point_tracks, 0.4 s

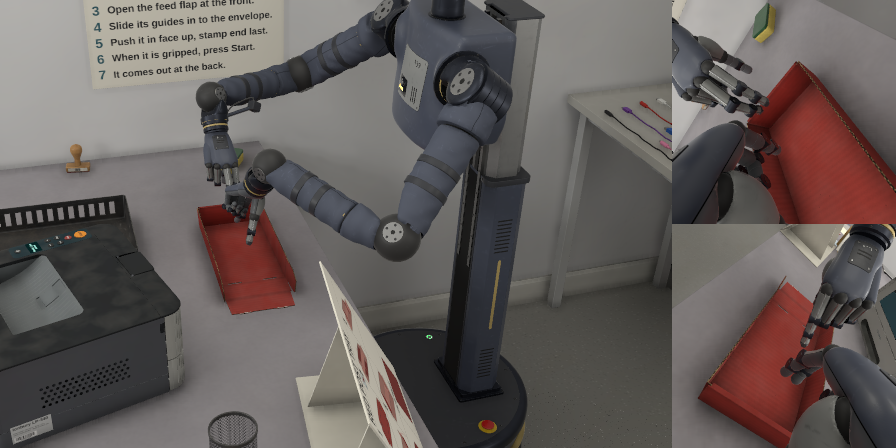R -257 -84 2245, -3 86 51, 30 50 -81, 88, tips 15 -5 124, 24 98 125, 7 99 125, -9 41 66, -21 39 60. L -207 9 2101, -25 89 38, 33 45 -83, 65, tips 15 8 124, 15 -101 125, 6 -44 74, -10 -40 66, -21 -39 59. Base. Camera 1176, 3 -86 -51
0: (226.2, 142.7, 2.183)
1: (223.3, 177.5, 2.289)
2: (232.4, 198.7, 2.201)
3: (0.015, -0.005, 0.124)
4: (0.024, 0.098, 0.125)
5: (0.007, 0.099, 0.125)
6: (-0.009, 0.041, 0.066)
7: (-0.021, 0.039, 0.060)
10: (254.5, 178.5, 2.056)
11: (247.4, 235.9, 2.065)
12: (237.9, 218.7, 2.136)
13: (0.015, 0.008, 0.124)
14: (0.015, -0.101, 0.125)
15: (0.006, -0.044, 0.074)
16: (-0.010, -0.040, 0.066)
17: (-0.021, -0.039, 0.059)
base: (0.000, 0.000, 0.000)

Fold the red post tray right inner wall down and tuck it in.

0: (227.7, 142.8, 2.181)
1: (224.2, 177.8, 2.286)
2: (233.4, 198.8, 2.198)
3: (0.015, -0.004, 0.125)
6: (-0.010, 0.041, 0.066)
10: (253.7, 179.2, 2.054)
11: (247.4, 236.5, 2.065)
12: (237.2, 220.0, 2.133)
13: (0.015, 0.005, 0.124)
14: (0.015, -0.098, 0.125)
17: (-0.022, -0.040, 0.059)
